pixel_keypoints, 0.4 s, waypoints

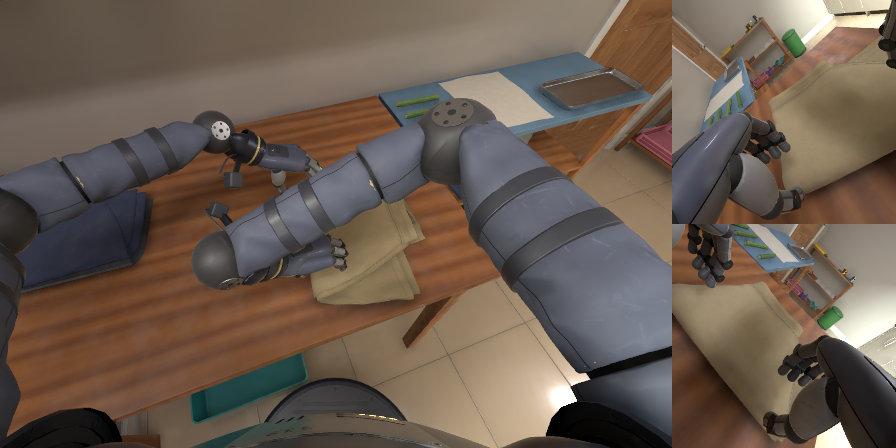R -38 75 566, 13 49 86, 83 -54 18, 46, tips 15 16 124, 21 78 125, 4 78 125, -12 78 122, -28 80 109. L -77 -75 672, 17 53 83, -96 28 2, 44, tips 15 -18 124, 21 -76 125, 4 -76 125, -13 -77 122, -28 -79 109. Base. Camera 577, 0 -57 -82

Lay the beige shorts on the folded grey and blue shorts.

R466535574467585563494559559t500500500i500501500m500500500r500501500l500500500 L454417557457473548480464549t500500500i500500500m500500500r500500500l500500500
